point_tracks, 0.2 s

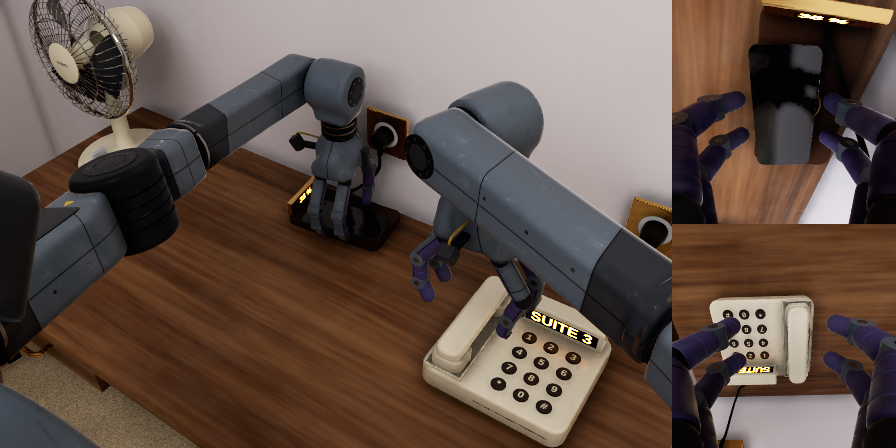R 179 96 930, 4 76 65, -81 -36 47, 89, tips 22 -54 176, 22 54 176, -22 55 176, -22 -54 176. L 15 -21 1313, 5 74 67, 40 -63 66, 80, tips 22 50 176, 22 -50 176, -22 -50 176, -22 51 175. Camera 874, -4 -76 -65
0: (481.4, 227.3, 0.853)
1: (511.4, 315.1, 0.905)
2: (436.0, 280.6, 0.956)
3: (0.022, -0.054, 0.176)
4: (0.022, 0.054, 0.176)
5: (-0.022, 0.055, 0.176)
6: (-0.022, -0.054, 0.176)
10: (340.1, 159.1, 1.233)
11: (353.8, 195.0, 1.346)
12: (332.2, 228.9, 1.280)
13: (0.022, 0.050, 0.176)
14: (0.022, -0.050, 0.176)
15: (-0.022, -0.050, 0.176)
16: (-0.022, 0.051, 0.175)

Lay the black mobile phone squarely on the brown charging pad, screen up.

0: (481.6, 227.3, 0.853)
1: (511.7, 315.2, 0.905)
2: (436.0, 280.6, 0.956)
4: (0.022, 0.055, 0.176)
6: (-0.022, -0.055, 0.176)
10: (340.5, 156.1, 1.229)
11: (355.4, 190.8, 1.346)
12: (331.4, 228.0, 1.273)
13: (0.022, 0.055, 0.176)
14: (0.022, -0.055, 0.176)
15: (-0.022, -0.055, 0.176)
16: (-0.022, 0.059, 0.175)
